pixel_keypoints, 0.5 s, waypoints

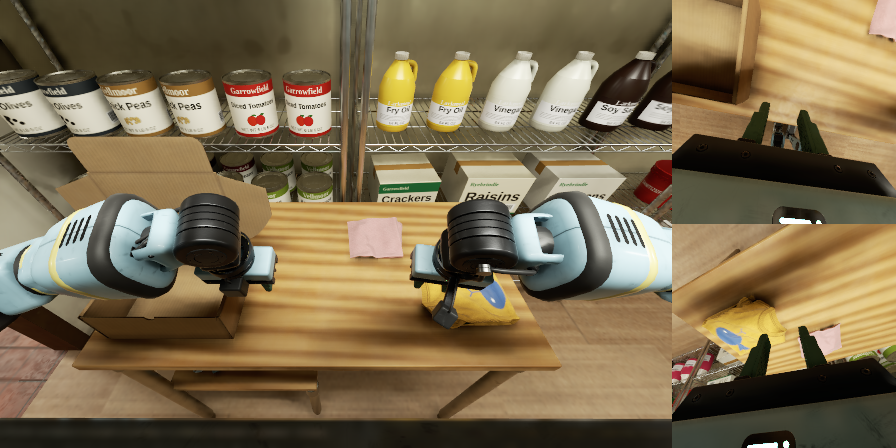R 182 114 492, 5 47 88, -98 -12 13, 40. L -154 115 493, 0 51 86, 100 1 0, 40. Base. Head 0 44. Camera 1429, 0 -72 -70

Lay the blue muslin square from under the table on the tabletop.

R616555498610591499578584499 L397552499434589499403588499 B435574499
